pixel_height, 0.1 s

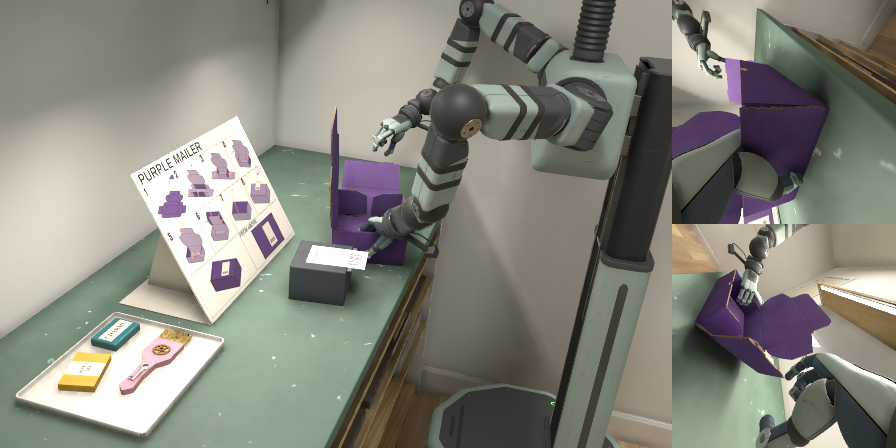R 154 575 1751, -47 87 -15, -52 -41 -75, 34, tips 13 8 95, 13 73 97, 5 36 69, -8 33 58. L 103 679 1356, -57 82 0, 6 4 -100, 5, tips 14 -31 104, 17 -48 103, 4 -49 105, -11 -51 102. Base. Camera 699, 3 41 91, 100 -7 0

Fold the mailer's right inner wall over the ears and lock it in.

R379152123500500500539t500484509i504513508m499541536r498534543 L361257011500500502495t501480492i500504499m500506497r501504499 B500500500
